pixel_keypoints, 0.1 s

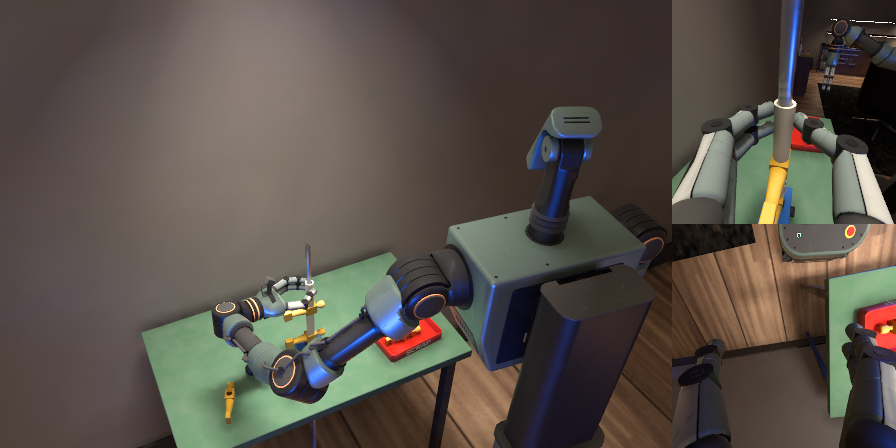R 464 188 1805, 0 78 62, -95 20 -25, 126, tips 0 -75 146, 12 74 147, -12 74 147. L -74 169 1656, 81 -27 52, 58 50 -64, 17, tips 0 17 145, 12 -16 146, -12 -17 146. Base. Camera 1422, 0 -78 -62

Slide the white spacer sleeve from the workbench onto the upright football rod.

R668550500 L431618500476603498466588501t500501500i500498500m500499500 B500500500
